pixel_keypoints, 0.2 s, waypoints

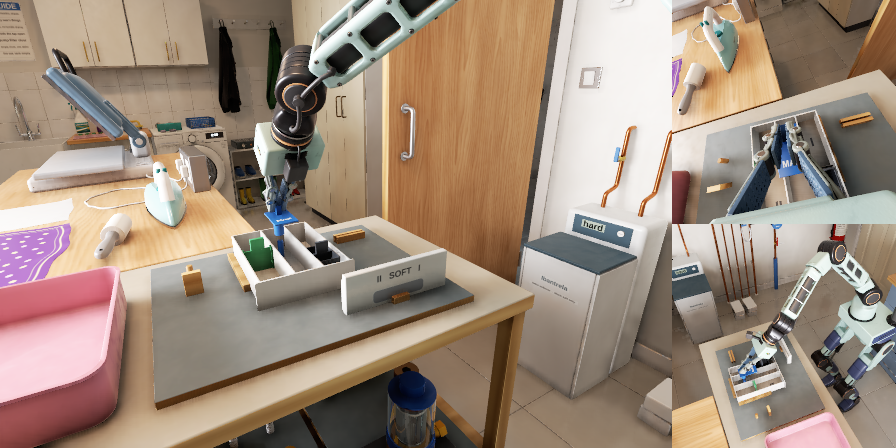R -113 -44 728, -25 51 82, 90 -18 39, 9. Base. Camera 348, -4 -94 -35

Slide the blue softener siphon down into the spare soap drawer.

R450410504436470505446467501
